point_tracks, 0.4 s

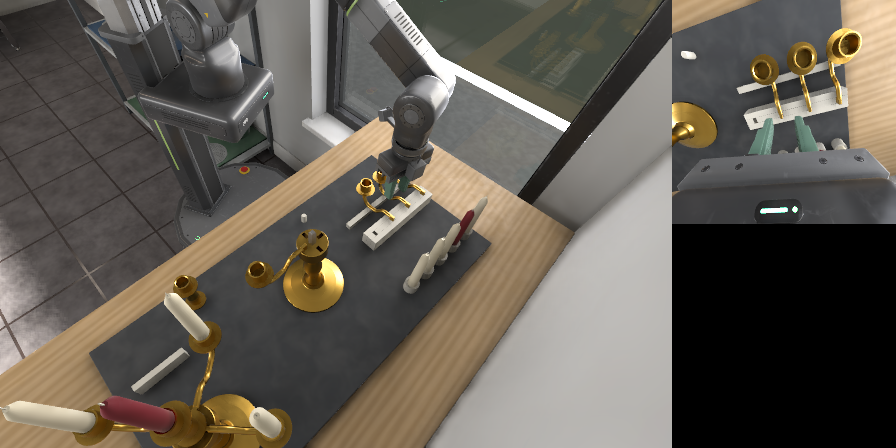R 136 -78 793, -5 57 82, 83 -43 34, 30. Camera 742, 4 -56 -83
0: (406.3, 149.1, 0.695)
1: (386.3, 192.8, 0.785)
2: (403.5, 184.0, 0.802)

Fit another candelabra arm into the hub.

0: (416.3, 153.5, 0.751)
1: (397.9, 194.8, 0.840)
2: (411.3, 184.3, 0.860)
